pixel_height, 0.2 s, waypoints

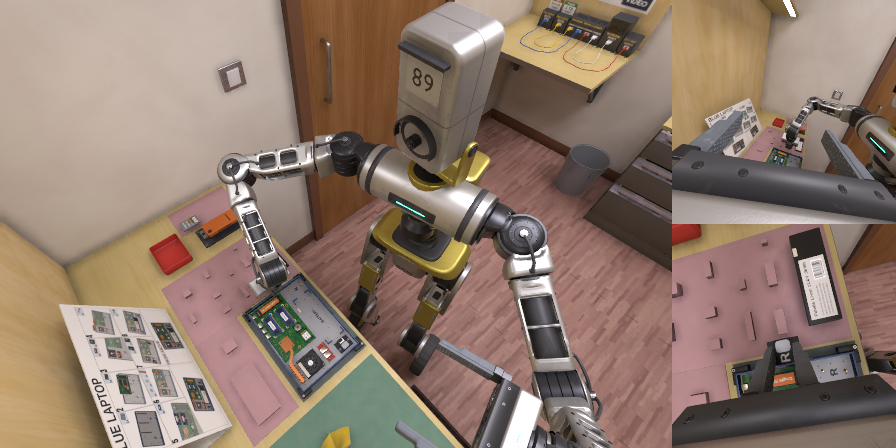R -239 953 489, -29 90 33, 76 1 65, 25. L 105 490 99, -82 7 57, 58 3 82, 110. Base. Camera 1020, -2 80 60, 100 3 0

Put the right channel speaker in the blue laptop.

R293282059501500500495 L427386530 B500500500
